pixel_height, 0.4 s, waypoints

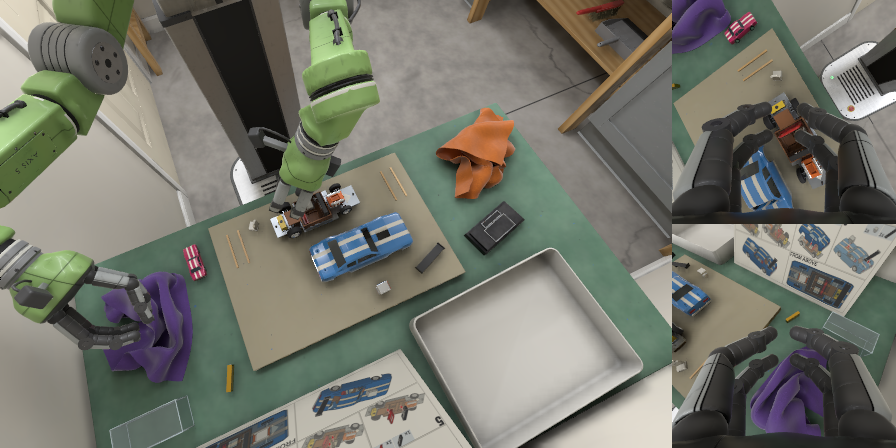R -314 493 29, 64 67 -38, -52 0 -86, 13, tips 18 -14 147, 18 14 146, -18 14 146, -18 -15 146. L -104 528 248, -40 91 -13, 13 19 97, 27, tips 18 22 147, 18 -22 147, -18 -21 146, -18 21 147. Base. Camera 643, -3 94 35, 100 3 0

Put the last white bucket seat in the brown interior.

R136321150500500500501t500501500i500500500m500500500r500500500 L281199111483554473501t500500500i500500500m500500500r500500500 B500500500
